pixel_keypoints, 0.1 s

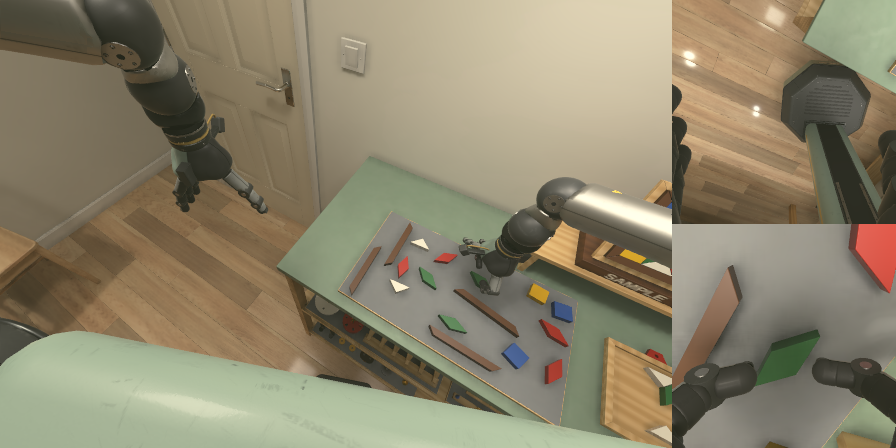R 384 138 728, 0 57 82, 10 -82 56, 33, tips 0 -26 129, 23 103 129, 0 25 130, -23 102 130. L -219 -44 534, 0 58 82, 99 14 -10, 126, tips 0 76 145, 23 -74 147, 0 -74 147, -23 -74 147. Base. Camera 732, 0 -58 -82

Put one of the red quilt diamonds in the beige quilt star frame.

R644523534626572527623542532t500500500i500499501m500500500r500501500 L363393500424473500354458500 B500500500
